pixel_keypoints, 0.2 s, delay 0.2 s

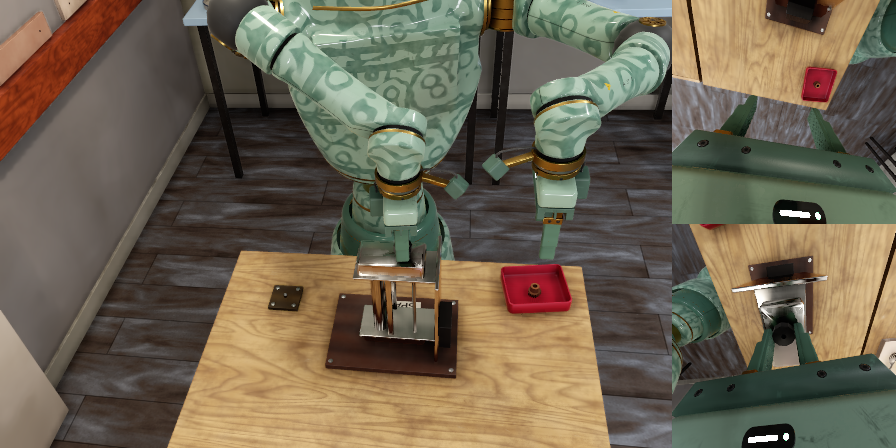R 105 34 1027, 10 73 67, -5 68 -73, 28. L 310 12 957, 10 74 67, 16 -67 72, 72. Camera 955, -10 -74 -67

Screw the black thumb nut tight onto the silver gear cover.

R562445499565519496564545503 L718415499
